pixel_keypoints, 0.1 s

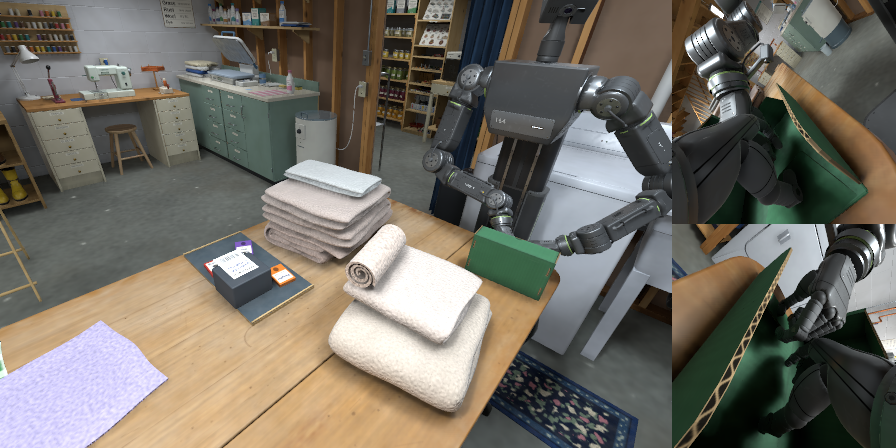R 538 124 1084, -40 88 25, 52 44 -73, 49, tips 11 -2 104, 13 82 105, 5 37 62, -8 34 55, -18 33 50. L 618 130 1076, -34 82 47, 73 54 -42, 19, tips 13 -18 90, 14 -62 91, 5 -37 63, -8 -34 55, -18 -33 50. Base. Camera 654, 3 -86 -51

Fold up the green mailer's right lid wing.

R678513506652553502666566513t510511500i509499500m500500500l500500500 L707518506692568504677554507t500500501i500500500m500500500r500500500l500500500
